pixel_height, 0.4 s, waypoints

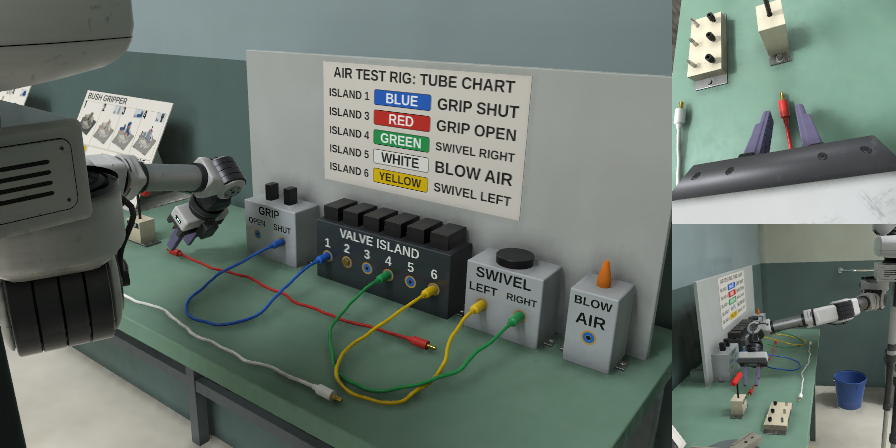R -332 484 1300, -53 73 42, 63 1 77, 32. Base. Camera 521, 0 33 95, 100 1 0

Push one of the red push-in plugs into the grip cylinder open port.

R178242031500498500500 B500500500
